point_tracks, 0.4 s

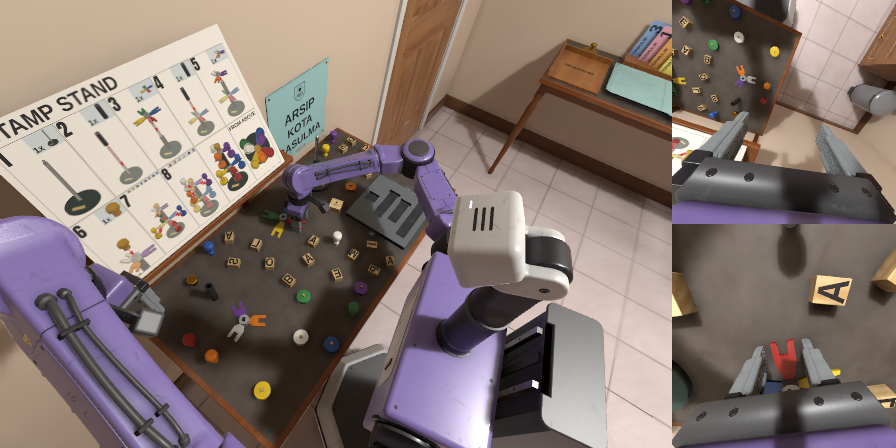R -119 -6 1103, -7 58 81, -28 77 -57, 49. L -285 155 450, -8 58 81, -41 72 -55, 94. Base. Camera 1673, 8 -58 -81
0: (298.3, 198.0, 1.006)
1: (302.4, 213.4, 1.123)
2: (295.2, 229.3, 1.084)
10: (74.0, 304.3, 0.353)
11: (89.1, 380.0, 0.419)
12: (153.9, 302.2, 0.482)
base: (0.000, 0.000, 0.000)

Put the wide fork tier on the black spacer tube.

0: (298.3, 198.0, 1.006)
1: (299.9, 218.8, 1.109)
2: (297.8, 223.6, 1.097)
10: (73.8, 304.3, 0.353)
11: (88.9, 380.0, 0.419)
12: (153.8, 302.2, 0.482)
